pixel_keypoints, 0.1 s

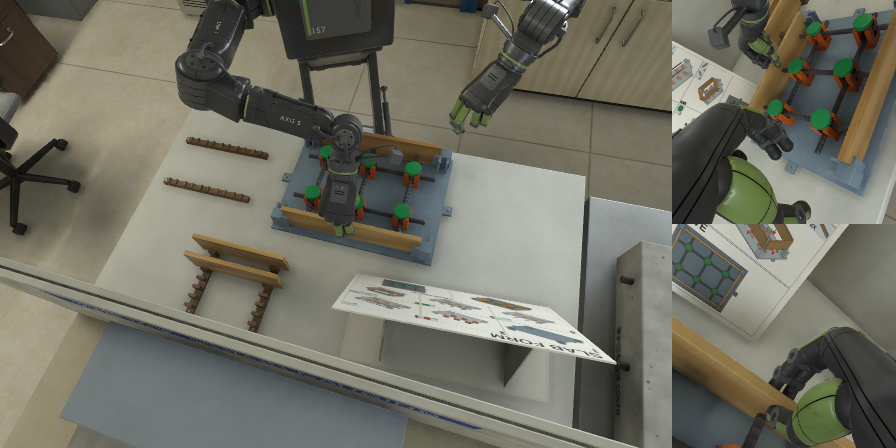R 29 2 934, 11 42 90, -24 89 -39, 7, tips 14 34 124, 24 57 125, 6 56 125, -10 43 56, -22 42 51. L 291 -227 892, 10 44 89, 82 -55 18, 49, tips 15 -15 124, 24 -79 125, 6 -78 125, -10 -40 66, -22 -40 60. Base. Camera 916, -9 -44 -89

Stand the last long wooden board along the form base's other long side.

R507462500512495498510506501t500513495i498495498m499493497r500500500l500500500 L644280500645330500619355499t500500500m500500500r500500500l500500500 B500500500
